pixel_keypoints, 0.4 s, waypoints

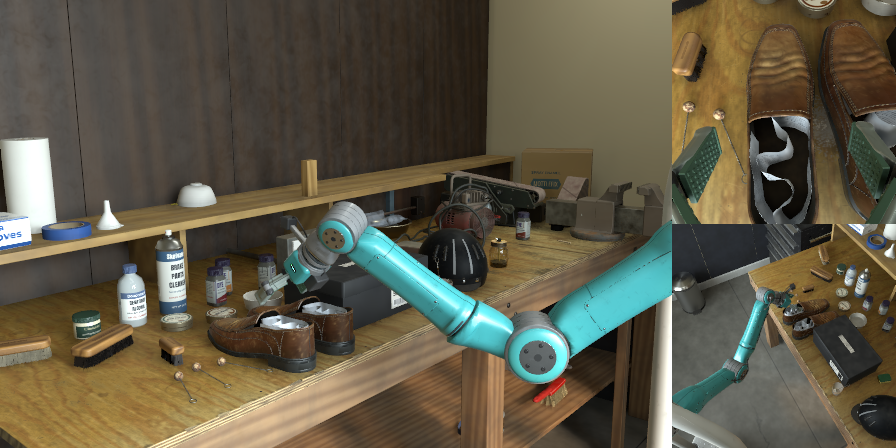R -111 139 1383, -53 57 63, 70 -14 71, 96. Camera 534, -2 -98 -19

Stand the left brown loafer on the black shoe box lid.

R472556499420614498462594499
